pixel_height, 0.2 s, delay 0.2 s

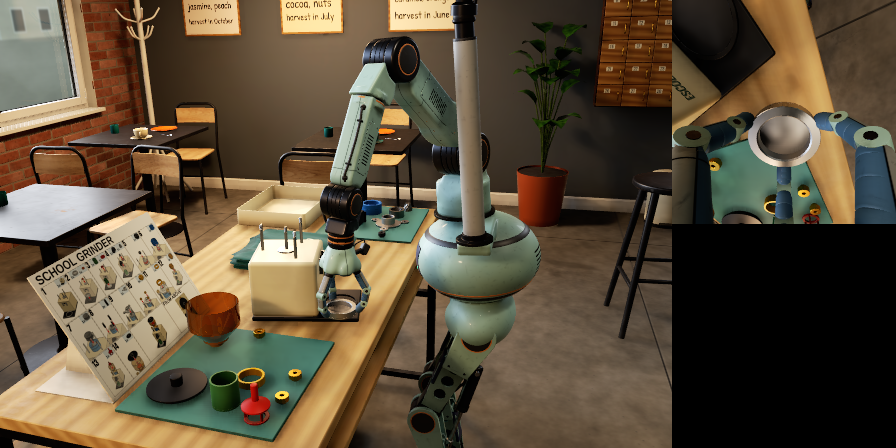R -13 650 1301, -5 100 0, 34 2 -94, 73, tips 0 -44 146, 38 23 146, -39 23 146. Base. Camera 738, -1 33 94, 100 3 0

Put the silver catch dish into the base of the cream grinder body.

R350288084500492500485t500517496i479487494m521486494 B500500500
